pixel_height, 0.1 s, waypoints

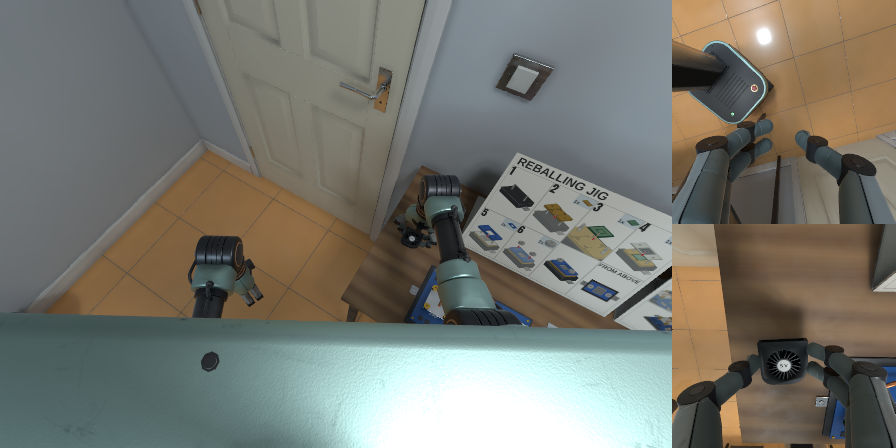R 218 803 353, 0 100 0, 89 0 -47, 49, tips 0 -34 145, 12 32 147, -12 32 147. L -224 790 198, -3 100 -3, -62 1 78, 24, tips 0 21 145, 12 -20 147, -12 -20 146. Base. Camera 872, 0 90 43, 100 0 0

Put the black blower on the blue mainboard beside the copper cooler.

R415230096500500500485t500511498i500492498m500491499 L247288082500500500501t500500500i500500500m500500500 B500500500
